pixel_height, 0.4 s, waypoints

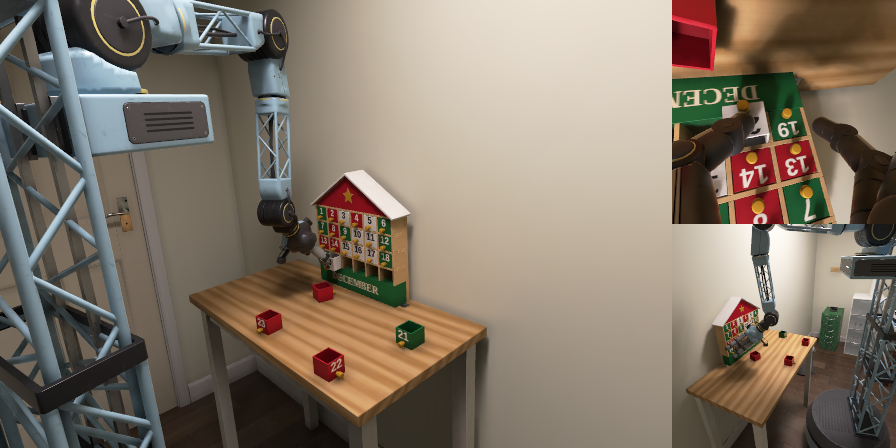R -104 444 1314, 30 71 64, -74 -25 63, 61, tips 0 -43 176, 30 125 157, 0 41 178, -30 124 157. Camera 562, -2 25 97, 100 7 0

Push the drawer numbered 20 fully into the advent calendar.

R320251121500500500499t500500500i500500500m500500500r500500500
